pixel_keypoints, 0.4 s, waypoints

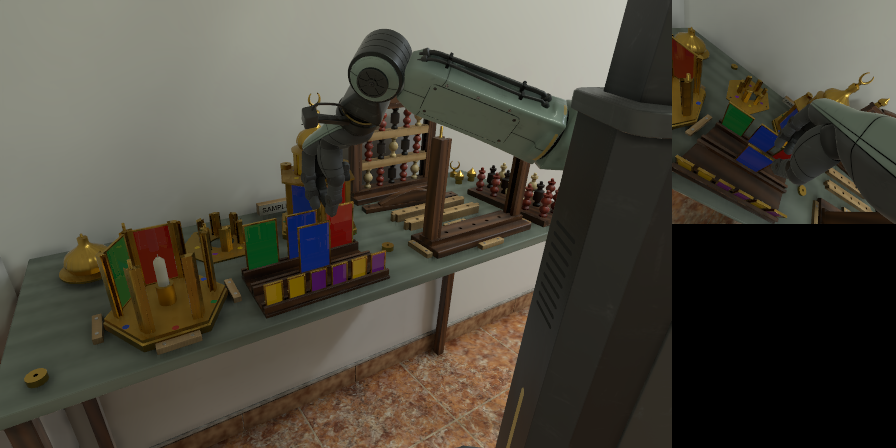R -18 -38 710, 0 90 44, -47 -38 79, 18, tips 19 37 149, 31 75 150, 8 75 150, -13 48 79. Base. Camera 423, -1 -90 -43

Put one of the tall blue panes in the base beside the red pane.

R477386502483492505474482499t500500500i500500500m500500500r500501500 B500500500
